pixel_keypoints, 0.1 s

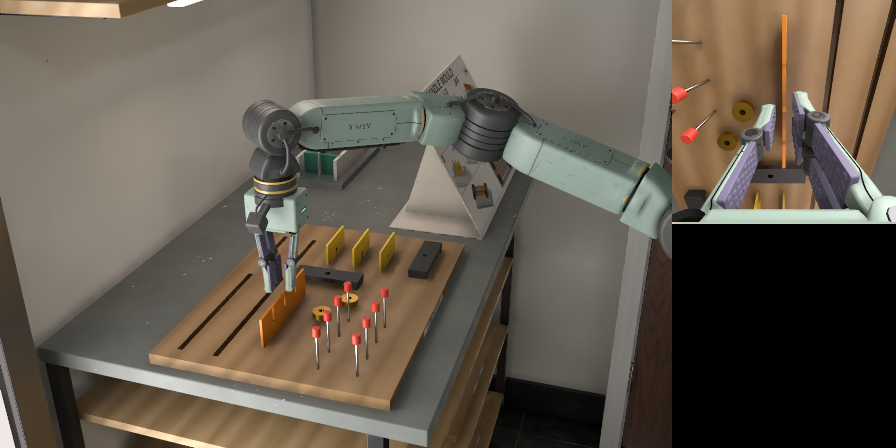R -85 84 1242, 3 91 42, -94 -12 32, 16. Base. Camera 690, -3 -91 -42

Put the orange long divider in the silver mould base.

R441478501
